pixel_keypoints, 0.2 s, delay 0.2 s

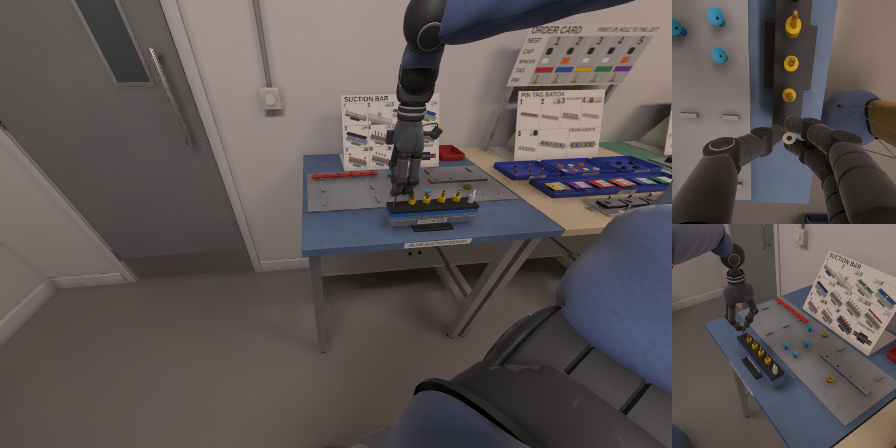R 171 -101 625, 1 79 62, 10 61 -78, 0, tips 0 -12 176, 15 10 177, -15 11 178. Base. Camera 429, 0 -78 -63

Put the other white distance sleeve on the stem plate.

R567380505t500504498i500498499m500496498
